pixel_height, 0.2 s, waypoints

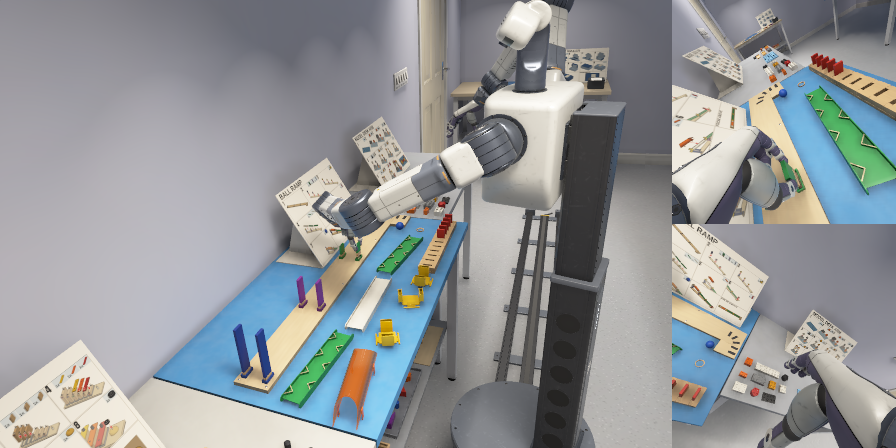R 441 509 1810, 0 100 0, -81 0 58, 96, tips 15 -12 123, 21 106 124, 4 106 125, -13 107 122, -28 104 102. L 3 775 1495, 16 98 -7, -41 0 -91, 12, tips 15 -29 124, 15 -67 125, 6 -45 63, -10 -43 56, -22 -41 51. Base. Camera 842, -4 42 91, 100 9 0

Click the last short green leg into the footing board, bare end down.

L356244065500501499488t501486496i502514496m500501501r500500500l500500500 B500500500
